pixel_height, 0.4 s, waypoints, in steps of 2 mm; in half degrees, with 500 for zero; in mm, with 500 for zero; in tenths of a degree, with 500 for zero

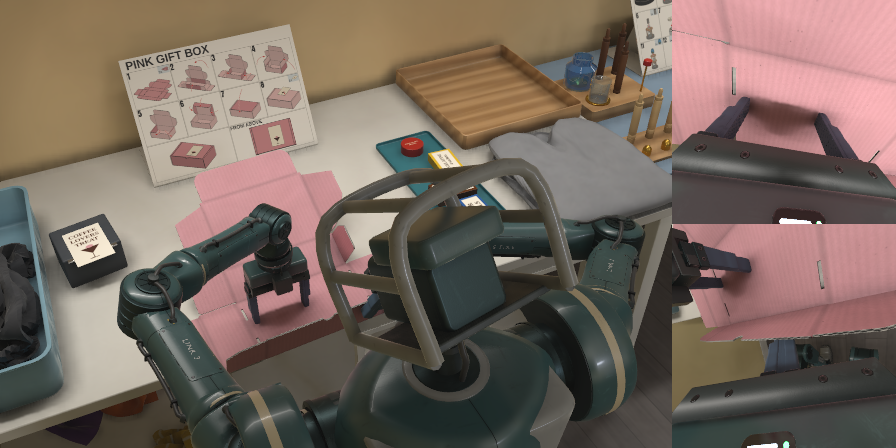R 17 988 957, -56 83 1, 78 52 36, 0. L -152 1029 1011, 0 100 0, 91 0 41, 90. Base. Camera 1823, -3 63 77, 100 4 0

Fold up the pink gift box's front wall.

R354291419492492488501 L280313390499501500501 B500500500
